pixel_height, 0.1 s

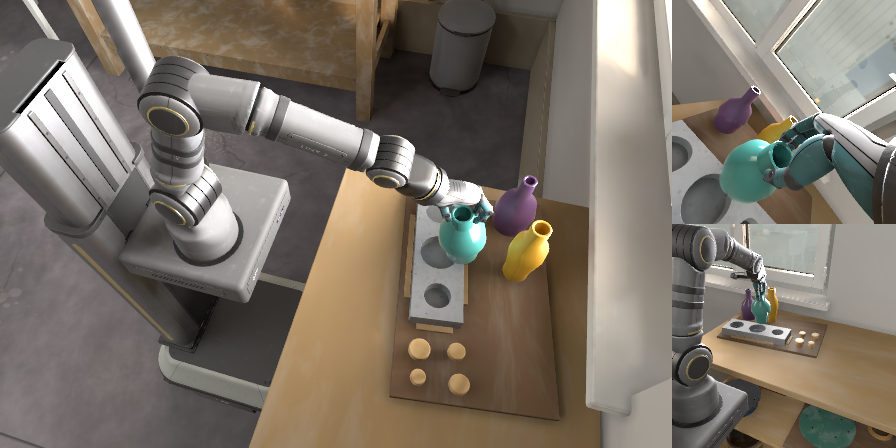R 198 723 460, 18 98 1, 98 -18 -4, 32, tips 12 17 104, 19 61 105, 3 61 105. Base. Camera 925, -3 85 53, 100 4 0

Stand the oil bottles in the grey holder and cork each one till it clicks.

R445184200500490492486t503527492i499482495m501491497 B500500500
